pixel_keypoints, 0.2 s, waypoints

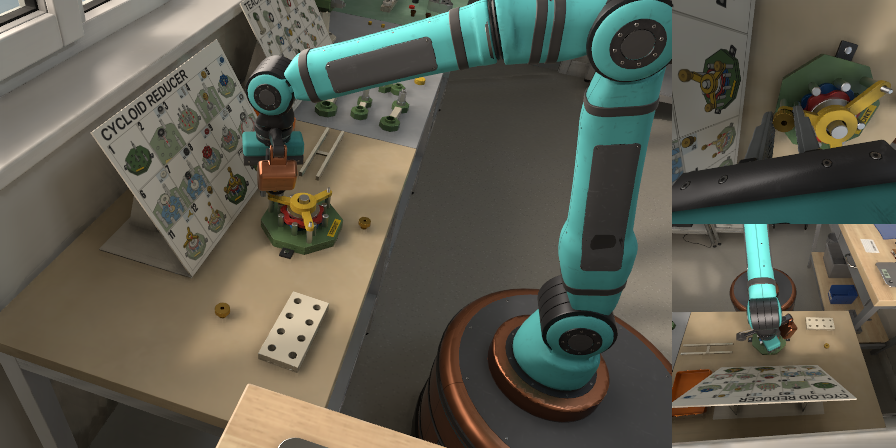R -128 -70 1084, -10 76 65, 98 -4 20, 24. Camera 1465, 10 -76 -64

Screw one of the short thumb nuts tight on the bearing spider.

R437370500430444507439449493
